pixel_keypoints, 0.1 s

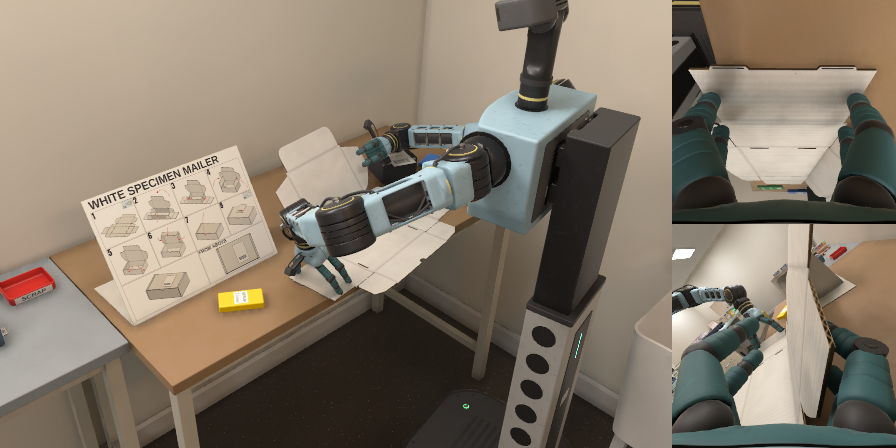R 58 -180 1877, -65 41 -64, -60 24 77, 44, tips 19 -30 131, 19 30 131, -19 31 131, -19 -30 131. L -35 124 1622, 22 63 74, -78 -34 52, 112, tips 19 66 131, 19 -66 131, -19 -66 131, -19 66 131. Base. Camera 991, 1 -85 -53

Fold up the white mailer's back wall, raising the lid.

R547384494532401491514409494t500499500i500500500m500500500r500500500 L473535501465564501506595502t500500499i500500500m500500500 B500500500
